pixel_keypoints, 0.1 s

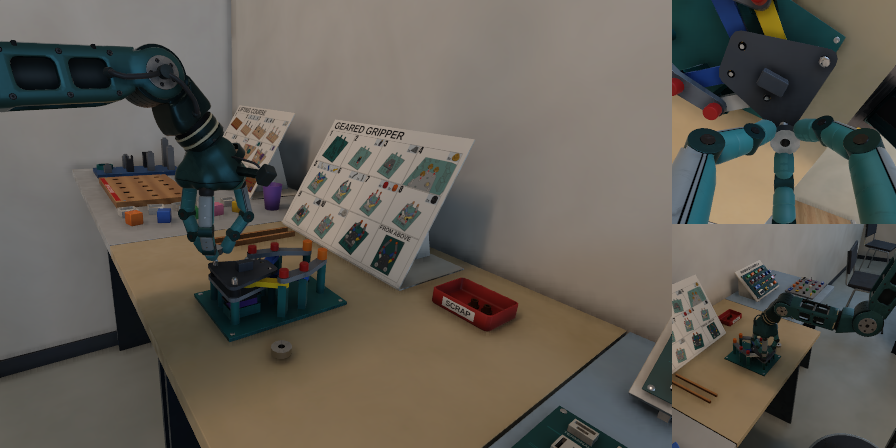R -181 33 583, -7 95 31, -81 13 -57, 20, tips 0 -17 152, 16 9 152, -17 10 152. Base. Camera 318, 7 -95 -31

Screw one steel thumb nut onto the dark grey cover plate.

R376413499388530492370535507t500514493i483489490m518489490 B500500500
